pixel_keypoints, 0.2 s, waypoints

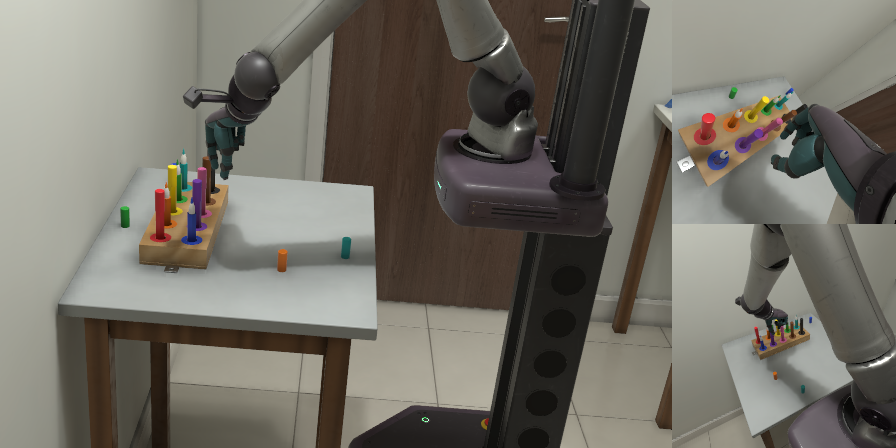R -210 -103 1624, -9 89 45, -47 -44 77, 16, tips 15 25 125, 16 69 125, 6 44 74, -10 40 66, -22 40 59. Base. Camera 790, 8 -90 -44

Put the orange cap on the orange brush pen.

R420363488420461489414451486t500500500i500500500m500500499r500500500l500500500 B500500500
